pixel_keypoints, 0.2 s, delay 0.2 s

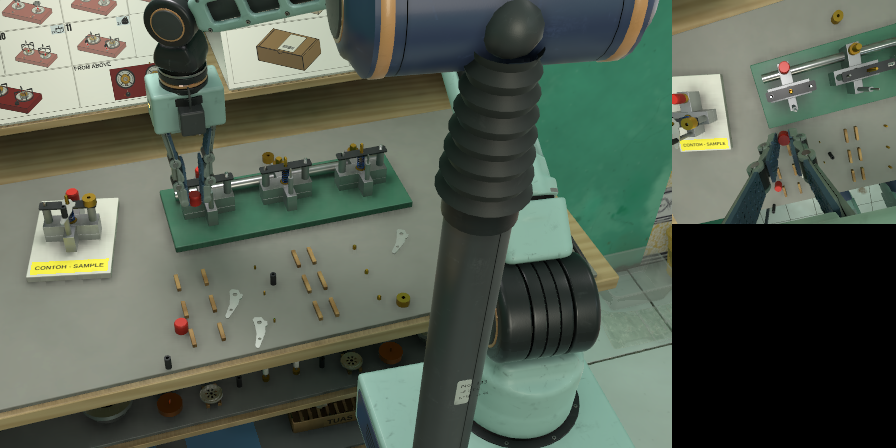R -203 -51 1340, -3 75 66, 95 -18 25, 18. Camera 979, 2 -75 -66

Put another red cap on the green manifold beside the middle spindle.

R397277530390383529411378528
